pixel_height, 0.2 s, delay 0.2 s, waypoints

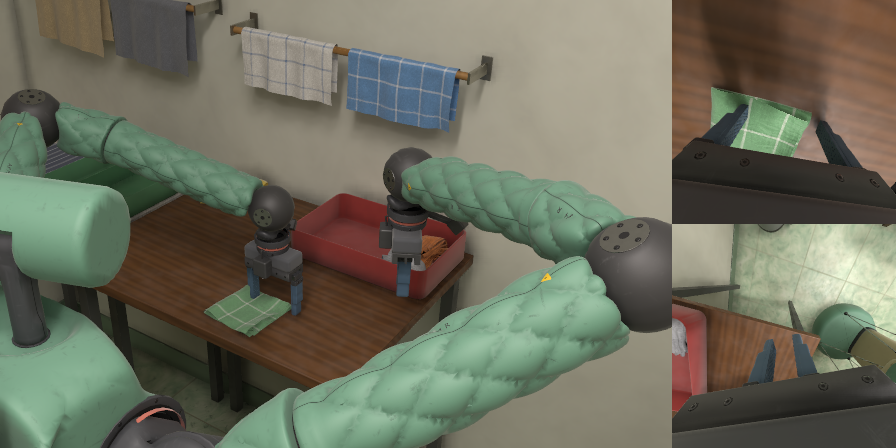R 127 732 1118, 0 100 0, -7 0 -100, 25. L -109 888 1292, 2 100 -1, 83 -2 -56, 95. Camera 903, 1 48 88, 100 -2 0

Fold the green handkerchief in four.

R402283172500500500500 L274296024499500499499
